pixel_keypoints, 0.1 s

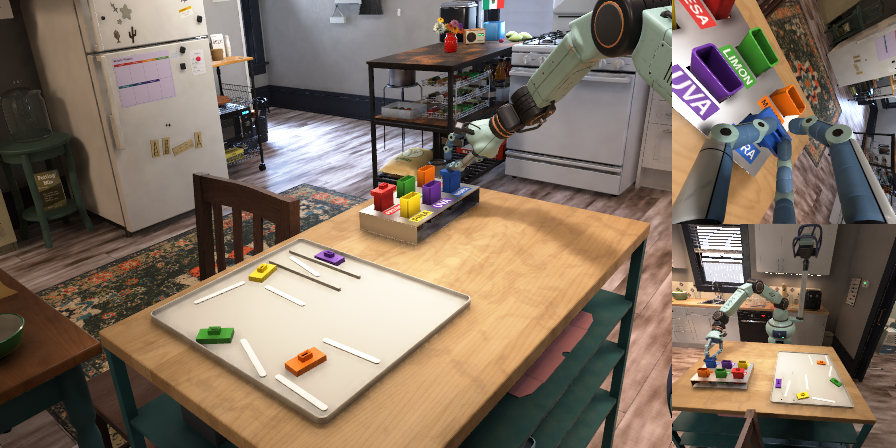R 286 -154 1421, -54 41 73, 31 -71 63, 19, tips 0 -18 146, 13 7 145, -17 10 146. Base. Camera 574, -6 -91 -40

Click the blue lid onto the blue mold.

R650371502613415503616403500t500502499i500500500m503497499 B500500500
